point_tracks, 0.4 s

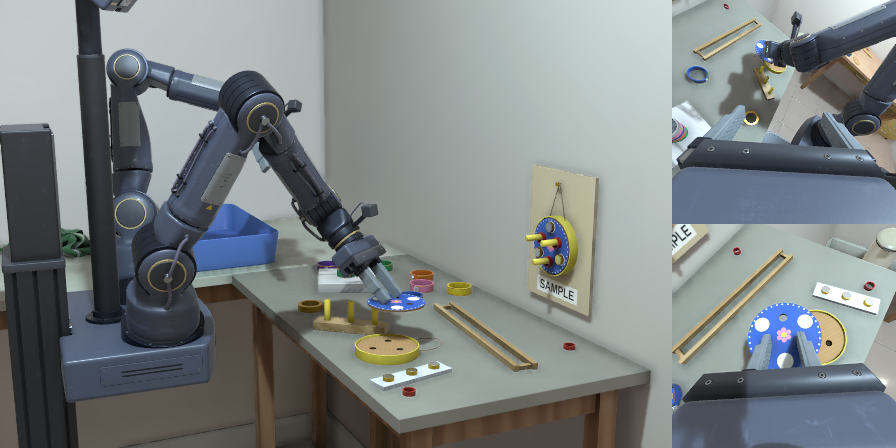R 103 136 1675, 60 77 -20, -51 18 -84, 36. L -110 -109 1899, 30 74 -60, -69 -26 -67, 110. Base. Camera 579, -1 -98 -21
0: (350.6, 244.9, 1.699)
1: (394.8, 289.6, 1.698)
2: (381.4, 296.9, 1.651)
10: (270.6, 136.2, 1.971)
11: (262.4, 164.3, 1.855)
12: (305.9, 182.1, 1.942)
base: (0.000, 0.000, 0.000)

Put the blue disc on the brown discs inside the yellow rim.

0: (343.7, 258.2, 1.691)
1: (386.8, 304.6, 1.680)
2: (371.3, 311.5, 1.639)
10: (270.5, 136.2, 1.971)
11: (262.3, 164.3, 1.855)
12: (305.9, 182.0, 1.942)
